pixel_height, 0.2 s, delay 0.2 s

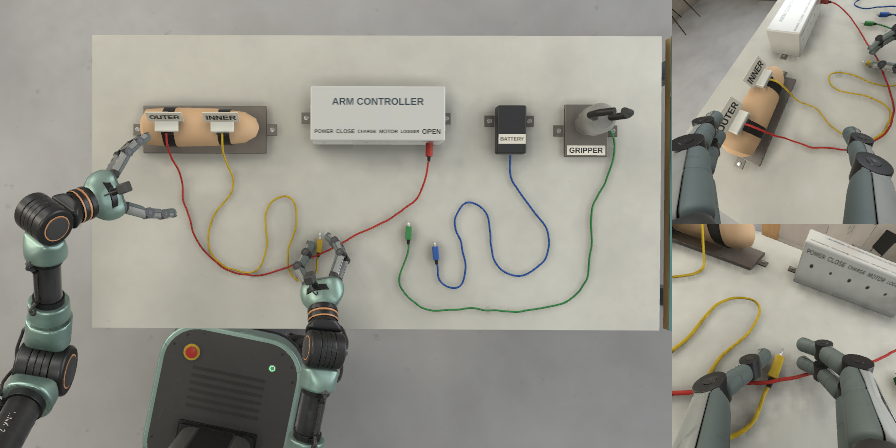R -42 1507 -59, -4 57 82, 93 -28 24, 27, tips 0 -23 146, 12 22 146, -12 22 146. L -350 1369 75, 60 73 34, 32 17 -93, 126, tips 0 75 145, 12 -74 147, -12 -74 147. Base. Camera 1538, -1 100 -1, 100 1 0

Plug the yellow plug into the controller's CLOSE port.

R319251018500500500500t500499500i500500500m500500500 L154176169 B500500500
